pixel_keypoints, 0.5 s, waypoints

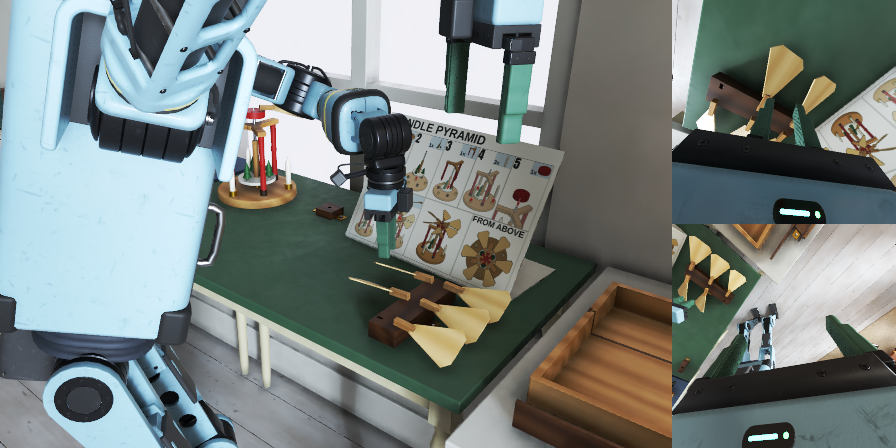R 145 -110 631, 0 91 41, 25 40 -88, 110. L 93 42 1138, 5 92 39, 35 -38 85, 28. Base. Camera 613, 0 -91 -41

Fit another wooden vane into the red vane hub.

R654150500615315500673361500 L562496484570580480555597486 B500500500
